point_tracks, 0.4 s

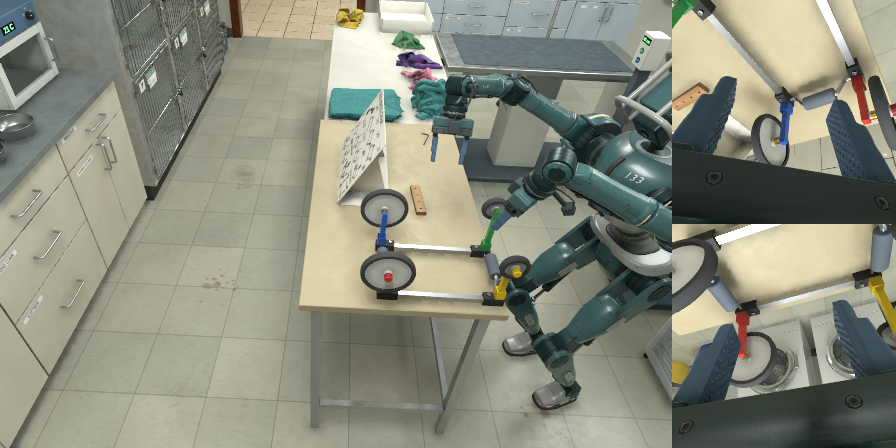R 329 -192 1379, -9 95 29, 99 11 -6, 71. L 426 -15 1170, -26 54 80, -74 43 -53, 69. Base. Camera 1882, 4 -75 -66
0: (452.8, 116.7, 1.343)
1: (430.7, 156.5, 1.381)
2: (461.5, 159.6, 1.376)
10: (533.6, 188.8, 1.074)
11: (494.8, 224.8, 1.147)
12: (514.1, 209.9, 1.194)
base: (0.000, 0.000, 0.000)

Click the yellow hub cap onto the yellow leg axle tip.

0: (453.0, 115.3, 1.331)
1: (428.5, 153.1, 1.385)
2: (459.2, 159.1, 1.366)
10: (533.7, 188.8, 1.074)
11: (494.8, 224.7, 1.147)
12: (514.2, 209.9, 1.194)
